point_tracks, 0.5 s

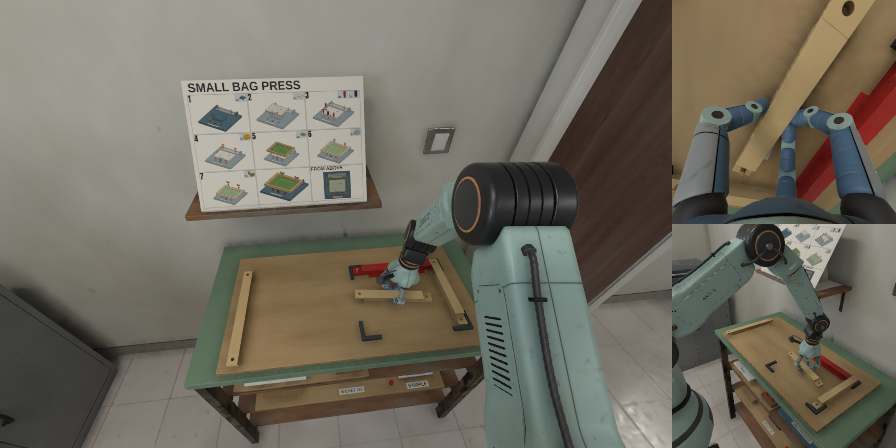R 182 218 826, -14 74 65, 0 -66 75, 20, tips 0 -26 146, 7 12 141, -8 12 141. Base. Camera 741, 0 -75 -66
0: (404.2, 268.1, 0.747)
1: (393.4, 297.6, 0.810)
2: (391.3, 286.6, 0.841)
3: (0.000, -0.026, 0.146)
4: (0.007, 0.012, 0.141)
5: (-0.008, 0.012, 0.141)
base: (0.000, 0.000, 0.000)

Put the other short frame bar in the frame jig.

0: (404.2, 262.9, 0.730)
1: (392.0, 291.0, 0.800)
2: (391.5, 284.3, 0.819)
3: (0.000, -0.003, 0.136)
4: (-0.003, -0.002, 0.133)
5: (0.000, -0.002, 0.133)
